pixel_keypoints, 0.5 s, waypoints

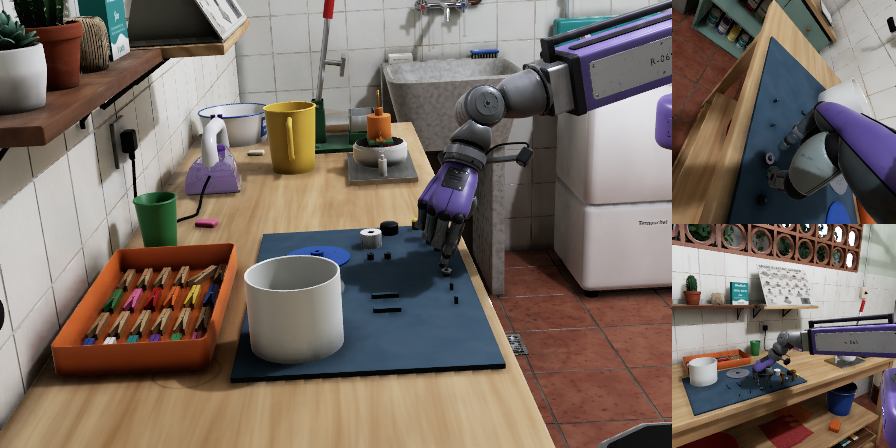R 173 46 1306, -11 89 44, -38 37 -85, 10, tips 15 27 122, 15 68 123, 6 36 87, -9 32 78, -18 33 70. Base. Camera 513, -6 -95 -32

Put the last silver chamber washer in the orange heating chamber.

R623458506612557506606568506t500500500i500500500m500500500r500500499l501500501 B500500500
